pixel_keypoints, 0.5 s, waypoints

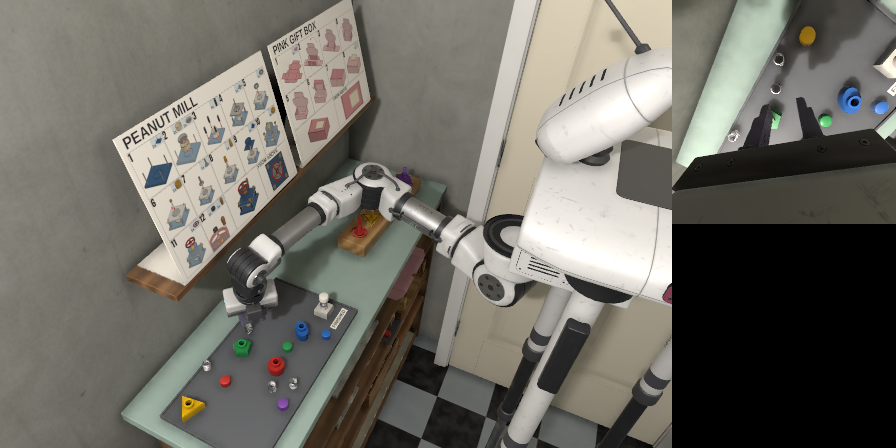R -194 218 1189, -8 59 80, 95 -20 25, 35. Base. Camera 1015, 1 -77 -64

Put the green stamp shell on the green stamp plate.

R401628482391669483417658485 B500500500
